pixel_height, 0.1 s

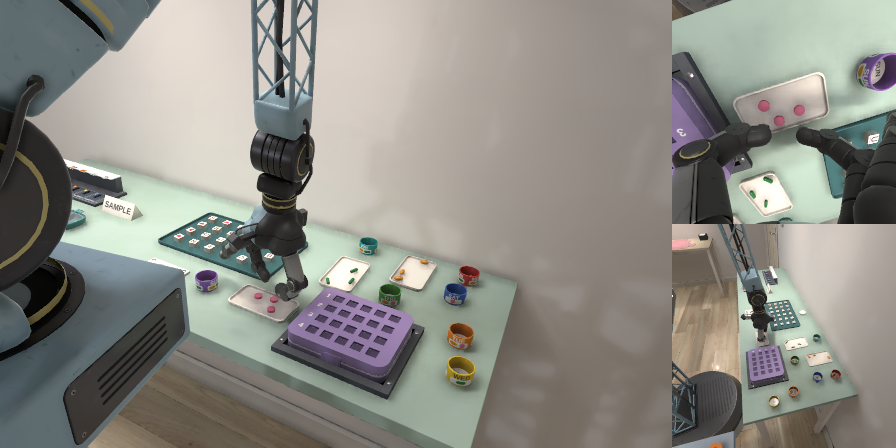R -92 512 755, -7 99 8, -68 -10 72, 29, tips 0 -27 158, 30 125 157, 0 25 160, -30 119 162. Camera 552, 3 44 90, 100 -6 0

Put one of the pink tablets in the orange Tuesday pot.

R272290027500500500490t500505500i500500500m500495500r500506495
